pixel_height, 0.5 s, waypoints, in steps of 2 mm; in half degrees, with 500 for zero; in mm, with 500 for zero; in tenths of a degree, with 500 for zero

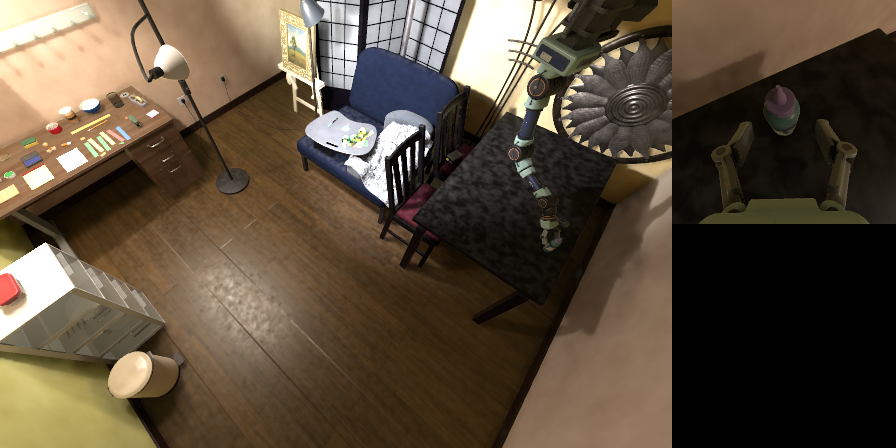R 1189 1414 731, 28 71 -65, -92 0 -39, 77. Base. Camera 2246, -1 86 51, 100 1 0

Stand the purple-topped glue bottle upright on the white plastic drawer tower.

R553246407500500500497 B500500500
